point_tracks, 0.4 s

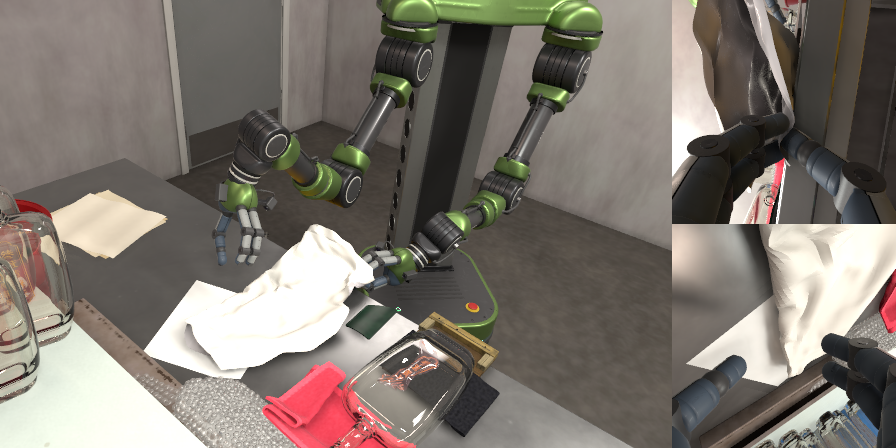R -193 62 915, -5 99 -13, 72 -6 -69, 56, tips 0 -37 145, 12 36 147, -12 36 147. L 47 109 1018, -81 12 -57, -20 86 47, 0, tips 0 6 147, 12 -5 148, -12 -4 148. Camera 1403, 7 -83 -55
0: (237.1, 193.4, 0.931)
1: (221.3, 256.3, 0.941)
2: (244.5, 255.8, 0.889)
3: (0.000, -0.037, 0.145)
4: (0.012, 0.036, 0.147)
5: (-0.012, 0.036, 0.147)
10: (399.7, 265.1, 1.087)
11: (356.4, 278.8, 1.023)
12: (358.5, 271.0, 1.014)
13: (0.000, 0.006, 0.147)
14: (0.012, -0.005, 0.148)
15: (-0.012, -0.004, 0.148)

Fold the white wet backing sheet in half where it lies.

0: (239.5, 194.2, 0.928)
1: (223.7, 256.9, 0.943)
2: (247.6, 257.7, 0.891)
3: (0.000, -0.036, 0.145)
4: (0.012, 0.035, 0.147)
5: (-0.012, 0.035, 0.147)
10: (399.6, 265.2, 1.087)
11: (356.3, 278.8, 1.023)
12: (358.4, 271.0, 1.014)
13: (0.000, -0.010, 0.138)
14: (0.012, 0.008, 0.141)
15: (-0.012, 0.009, 0.141)
